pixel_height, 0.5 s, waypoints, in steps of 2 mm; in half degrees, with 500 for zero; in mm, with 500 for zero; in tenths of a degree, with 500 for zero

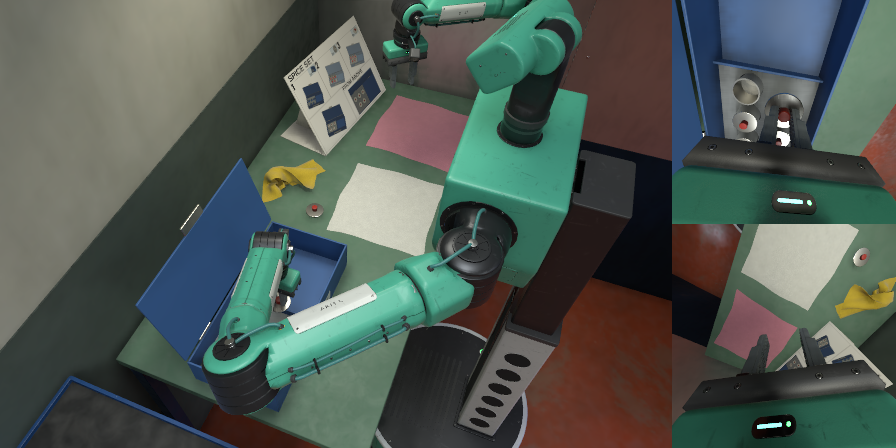R 177 915 1231, 0 100 -1, -95 0 -31, 44. L -146 1126 662, 0 100 0, 93 0 -37, 16. Base. Camera 2135, -1 78 62, 100 1 0

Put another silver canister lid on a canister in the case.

R401080610500500500500 L272315505500500500494 B500500500
